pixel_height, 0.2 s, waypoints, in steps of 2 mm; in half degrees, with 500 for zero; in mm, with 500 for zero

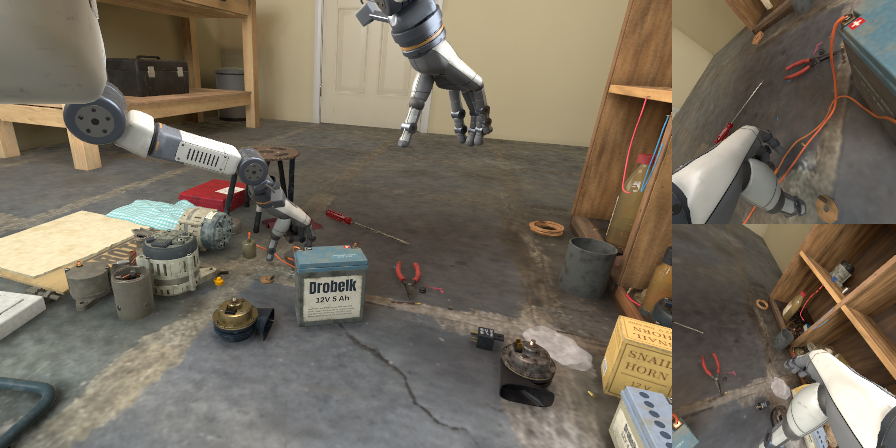R 157 98 616, 0 100 0, 90 0 44, 96, tips 15 -12 123, 21 106 124, 4 106 125, -13 107 122, -28 104 102. L -89 393 802, -14 99 3, -85 -10 -52, 47, tips 15 -3 126, 15 -86 122, 6 -43 74, -10 -40 66, -22 -39 60. Camera 441, 1 37 93, 100 -4 0

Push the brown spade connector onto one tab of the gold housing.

L290250021515501505495t500499497i501510485m500500500r500500500l500500500
